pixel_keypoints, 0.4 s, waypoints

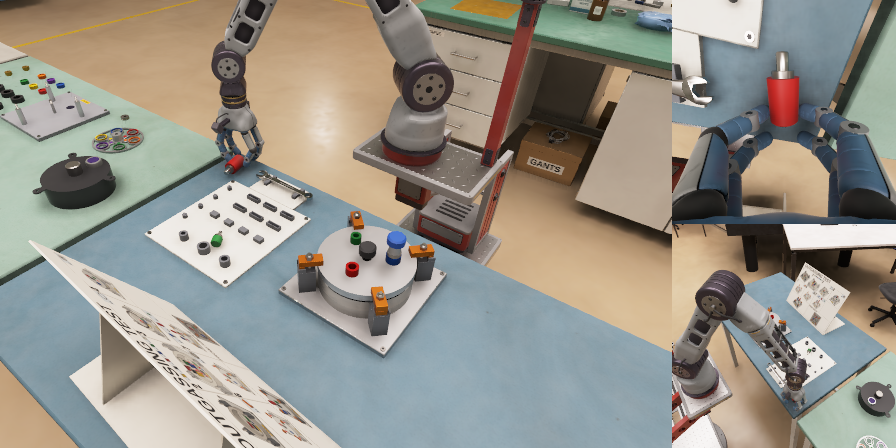R -246 -176 1202, -2 76 65, -92 -27 29, 30, tips 18 -23 147, 18 24 147, -18 23 147, -18 -22 147. Base. Camera 665, 2 -77 -64

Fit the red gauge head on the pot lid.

R400336500413401501399395499t501500500i500500499m500492500r500510500 B500500500
